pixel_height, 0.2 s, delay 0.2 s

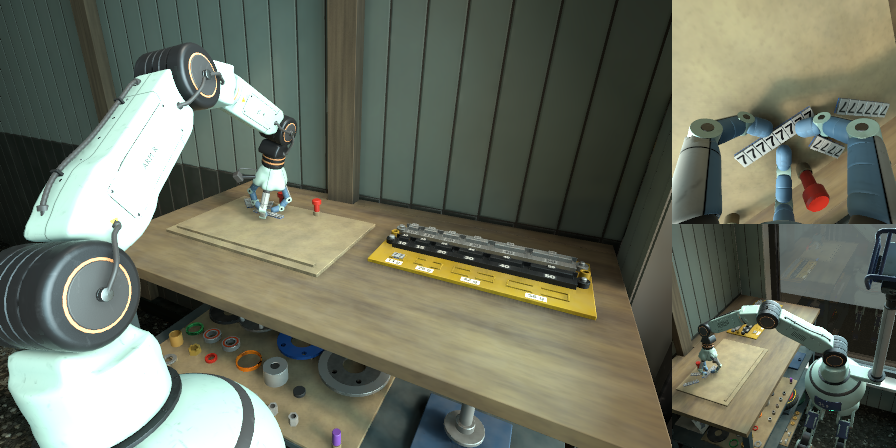R -198 402 1003, -21 97 13, 5 -12 99, 28, tips 0 -22 132, 19 11 132, -19 11 132. Base. Camera 414, 0 40 92, 100 0 0

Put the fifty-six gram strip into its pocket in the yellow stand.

R265212010500500500491t500504501i496498500m504498501 B500500500
